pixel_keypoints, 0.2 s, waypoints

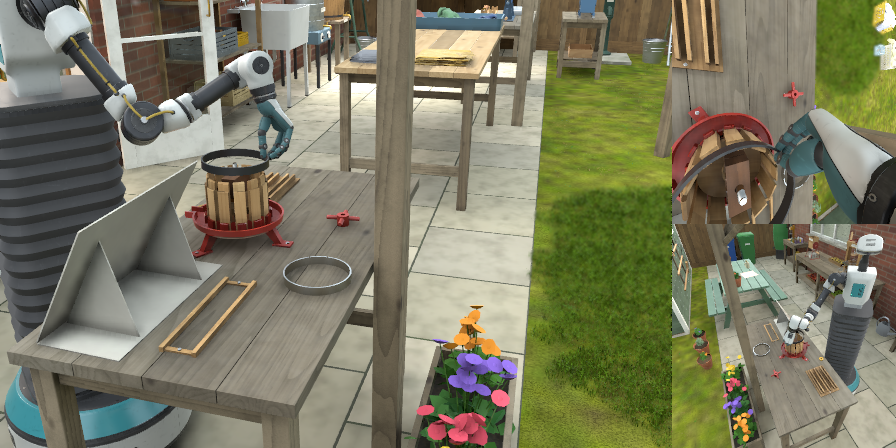R -177 -178 1739, -27 96 -7, 80 27 54, 0, tips 15 38 124, 20 53 125, 5 53 125, -13 49 122, -28 51 109. Base. Camera 1509, -1 -92 -40

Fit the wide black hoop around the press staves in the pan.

R445337503428400503434405503t502528487i500485493m500491495r500501500l500500500 B500500500
